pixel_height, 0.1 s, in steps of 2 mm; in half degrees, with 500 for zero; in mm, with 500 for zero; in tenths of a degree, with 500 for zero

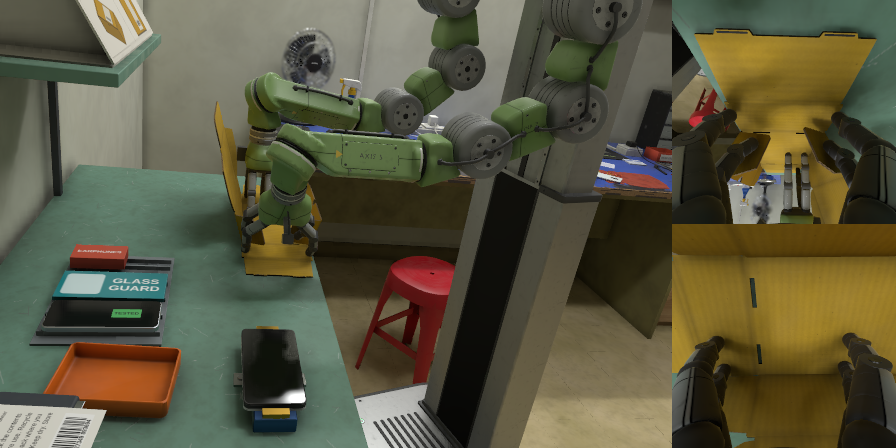R -118 482 1233, -1 100 0, 17 0 -98, 126, tips 19 -74 146, 18 74 147, -18 74 147, -18 -74 146. L -51 466 1017, -8 86 51, -99 0 -15, 106, tips 18 61 147, 18 -61 147, -18 -39 147, -18 56 145. Base. Camera 1336, 5 38 92, 99 -13 0

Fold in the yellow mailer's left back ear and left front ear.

R257209422502500500491t499503501i500489504m500499500r500502502 L277237435502500500499t500500500i500500500m500500500r500498500 B500500500
